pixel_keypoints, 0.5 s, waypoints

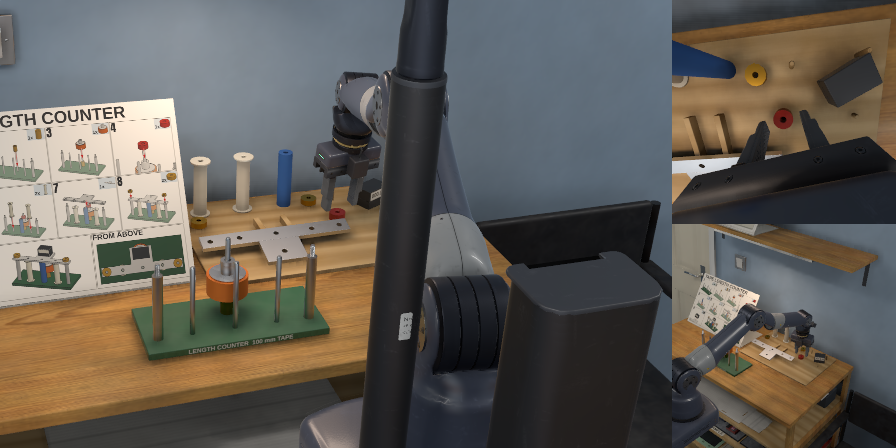R 7 -43 2036, -15 81 57, 84 -20 50, 46. Base. Camera 1805, 6 -89 -46

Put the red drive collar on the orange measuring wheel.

R511396505485483505516473505 B500500500
